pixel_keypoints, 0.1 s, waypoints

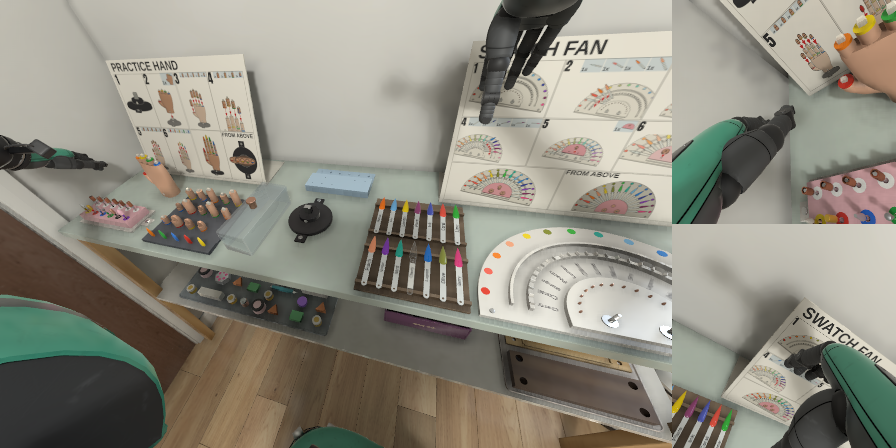R 213 -179 347, 10 69 71, 40 -68 61, 96, tips 15 -12 123, 21 106 124, 4 106 125, -13 107 122, -28 104 102. L -643 -94 629, -8 64 76, 7 77 -64, 15, tips 59 -94 82, 21 -121 117, 4 -127 120, -17 -130 110, -40 -114 94. Camera 402, -10 -69 -71

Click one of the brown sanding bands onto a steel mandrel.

R689136500649334500652288499 L210381500246447508250440493t484528507i496564510m501577480r505576496l509550507
